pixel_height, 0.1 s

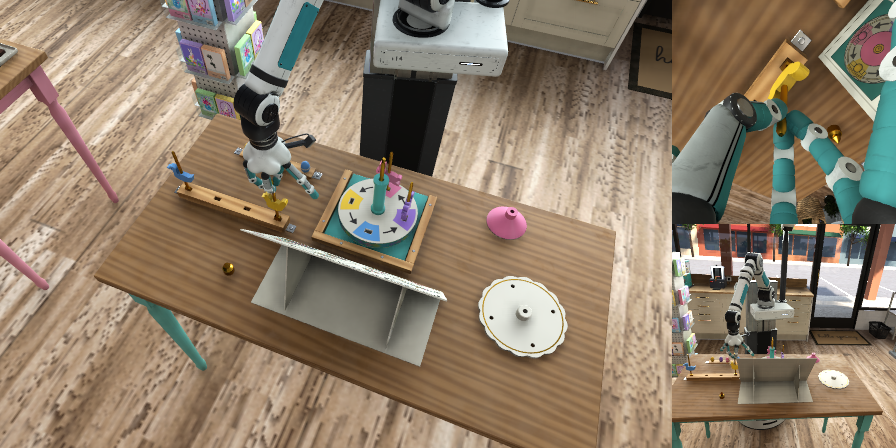R -156 894 708, 0 100 1, -61 1 -79, 3, tips 0 -10 146, 102 -33 138, 5 7 147, -6 8 147, -103 -33 138. Base. Camera 1061, 0 83 55, 100 1 0

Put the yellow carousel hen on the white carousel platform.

R272176194500497500497t500510494i493502504m493493494r506493495l502501502
